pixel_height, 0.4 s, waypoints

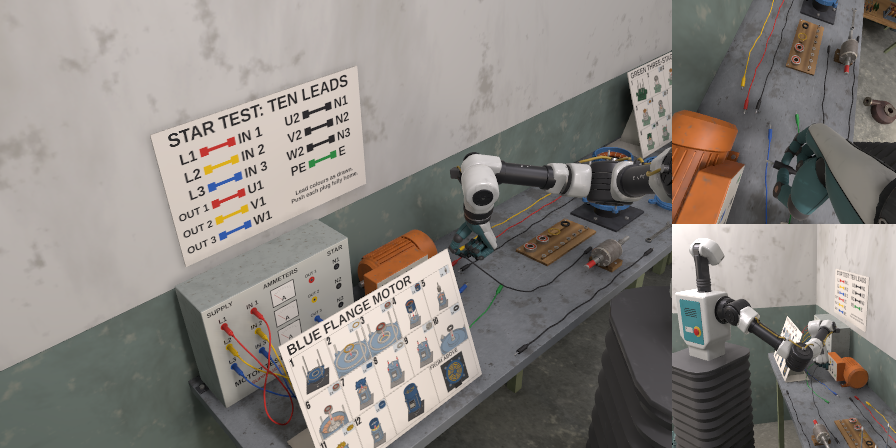R 216 857 1212, -57 82 -2, 76 53 38, 0, tips 18 35 106, 19 55 108, 6 45 62, -10 44 55, -22 42 50. Base. Camera 1004, -5 52 85, 100 9 0

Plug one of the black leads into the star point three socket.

R459255148500500500500t501508496i501492495m500500501r500499500l501499501 B511506510
